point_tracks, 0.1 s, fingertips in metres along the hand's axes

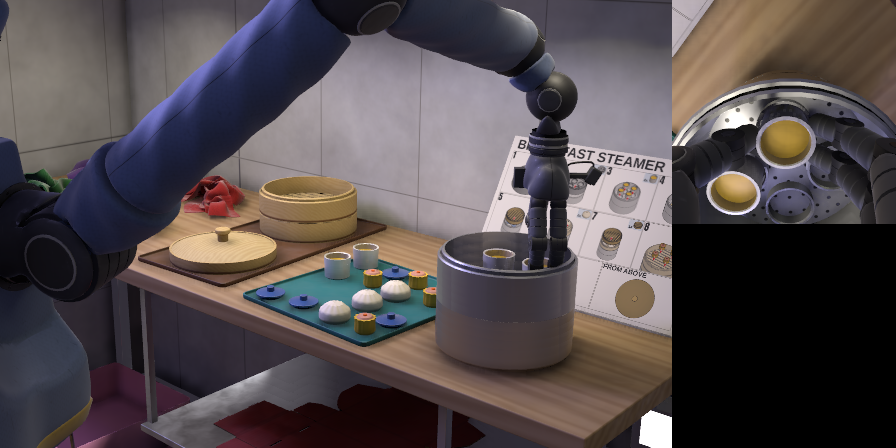R 326 60 1543, -1 96 28, -4 28 -96, 42, tips 0 -33 176, 15 31 178, -15 32 178. Base. Camera 1455, 0 -96 -28
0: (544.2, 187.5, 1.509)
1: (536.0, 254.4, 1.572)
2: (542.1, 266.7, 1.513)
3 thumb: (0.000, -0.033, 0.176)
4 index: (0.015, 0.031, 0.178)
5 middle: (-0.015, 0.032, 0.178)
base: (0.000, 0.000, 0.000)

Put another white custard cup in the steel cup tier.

0: (544.1, 187.2, 1.509)
1: (536.6, 255.5, 1.565)
2: (541.3, 264.9, 1.519)
3 thumb: (0.000, -0.030, 0.175)
4 index: (0.015, 0.028, 0.177)
5 middle: (-0.015, 0.029, 0.177)
